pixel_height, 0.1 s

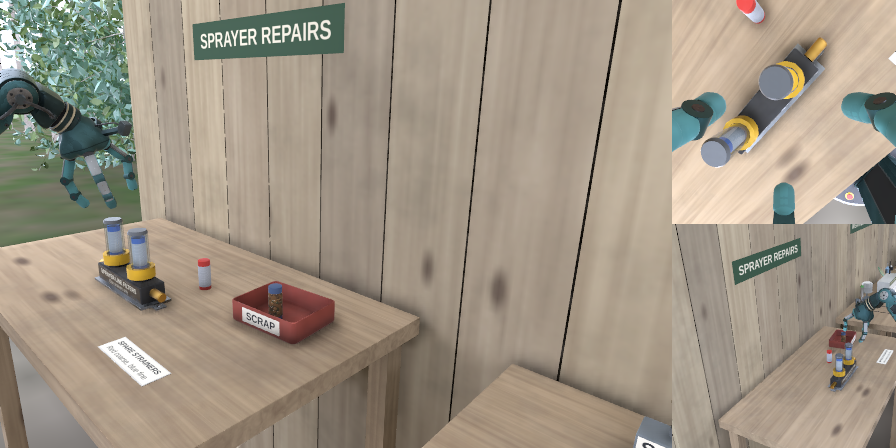R -460 215 955, 26 95 14, -50 26 -82, 94, tips 0 -56 153, 48 28 153, -48 28 152. Base. Camera 452, 1 27 96, 100 -2 0

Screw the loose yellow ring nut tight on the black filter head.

R105194238500500498501t500500500i501501500m500500500 B500500500
